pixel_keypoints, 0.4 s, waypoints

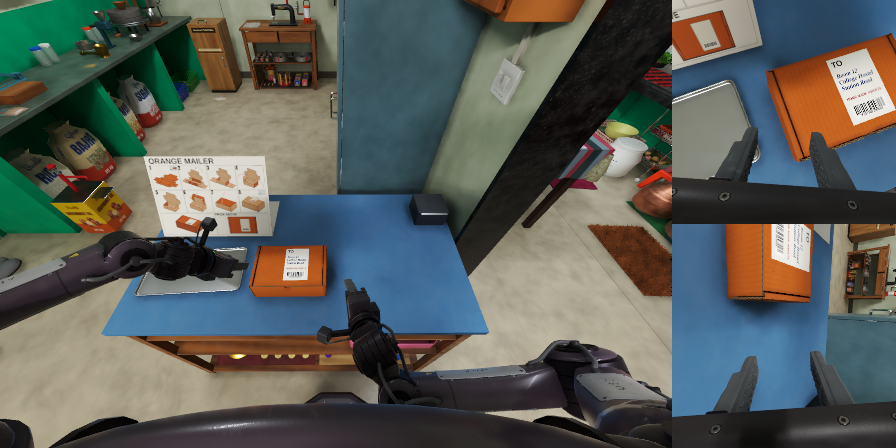R 36 183 648, -17 -26 95, -11 -95 -28, 50. L -282 107 687, 21 18 96, 92 30 -25, 50. Base. Head 0 50. Camera 1567, 0 -64 -77

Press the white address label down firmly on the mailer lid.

R525646496514619497511585497 L369553501 B500501500
